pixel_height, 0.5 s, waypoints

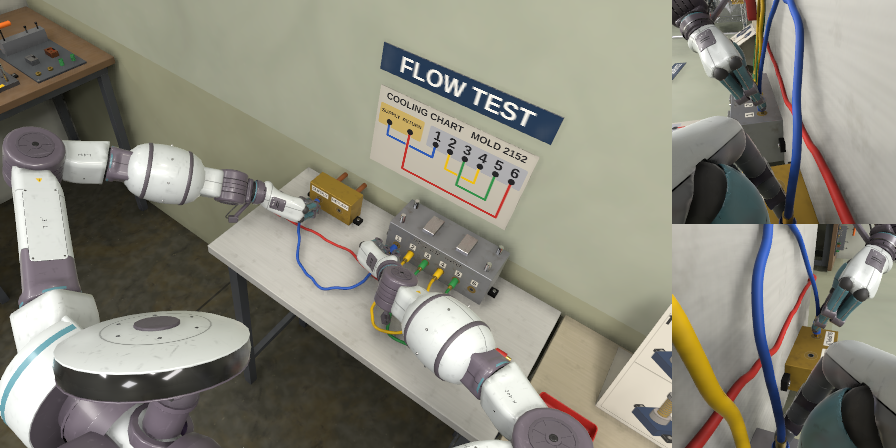R 217 1033 853, 54 48 69, -79 1 61, 1, tips 21 43 153, 24 72 156, 9 56 79. L 1 1035 1016, 57 48 66, -78 8 62, 1, tips 21 -43 153, 24 -74 155, 9 -56 79. Base. Camera 1080, 5 74 67, 100 -7 0

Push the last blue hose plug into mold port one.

R392247044500500500499t504539482i508460480m500500500 L314201043500500500499t504462483i507538481m500500500 B500500500
